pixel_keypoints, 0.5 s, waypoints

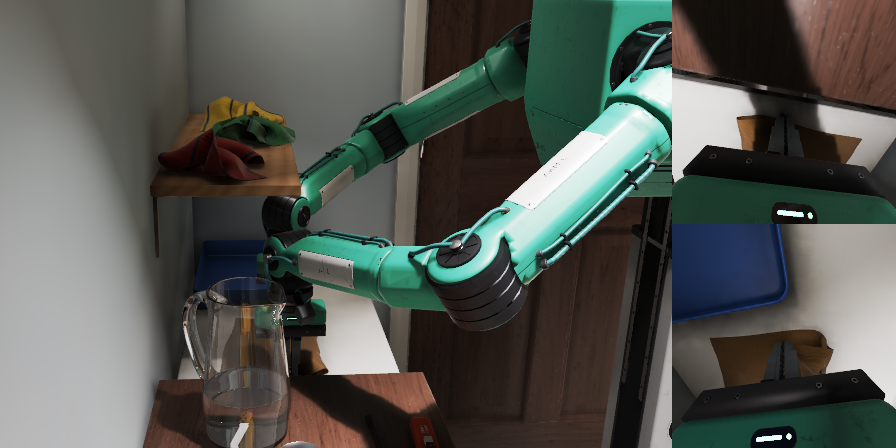R -99 178 1447, -2 96 29, 99 -1 10, 3. L -77 246 1231, -3 95 29, -99 0 -12, 2. Base. Camera 618, 2 -96 -30

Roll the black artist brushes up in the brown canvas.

R450548500446633501455633500 L457618500450717500460718500 B500500500
